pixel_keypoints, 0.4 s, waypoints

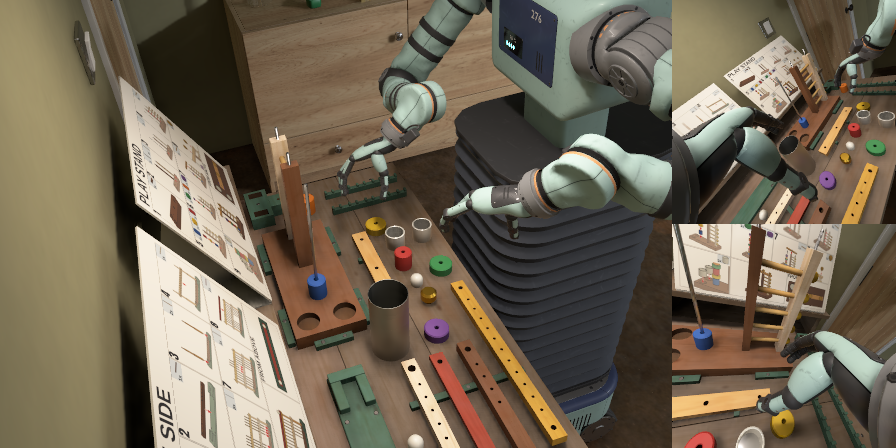R 54 -62 1230, -5 97 25, -95 -12 28, 64, tips 13 1 104, 18 77 106, 3 78 105. L 213 6 930, -3 55 84, 98 17 -8, 81, tips 13 10 103, 18 -89 104, 3 -90 105. Base. Camera 882, -9 -76 -64

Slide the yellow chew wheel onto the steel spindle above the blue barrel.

R539393572558482570516477567t500500500m500500500 L662431500676513500609496500 B500500500
